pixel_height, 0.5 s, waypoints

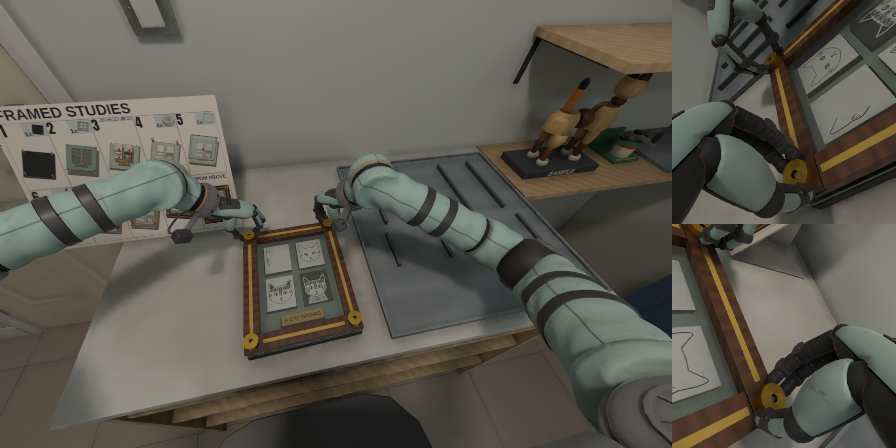R -7 456 392, -1 100 0, -68 0 73, 20, tips 12 22 105, 20 55 106, 5 55 106. L -182 457 351, 0 100 1, -88 1 -47, 19, tips 13 -22 105, 20 -54 106, 5 -54 106. Base. Head -12 42. Camera 512, 2 76 64, 100 -3 0

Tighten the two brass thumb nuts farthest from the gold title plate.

R327222051500512499482t502518495i499491497m499490497 L248235051500512500483t501482494i499509497m500508496 B500500500
